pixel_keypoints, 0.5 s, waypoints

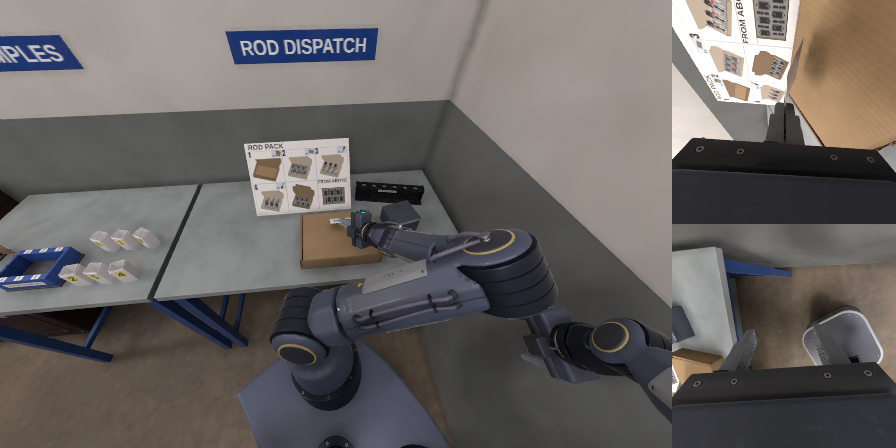R 402 244 488, 8 36 93, 17 92 -36, 70. L 24 -7 773, -58 -24 78, 5 94 34, 0. Base. Head 50 50. Camera 1587, 0 -65 -76

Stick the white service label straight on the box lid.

R731677500 L527510498504499496504494501 B500500500
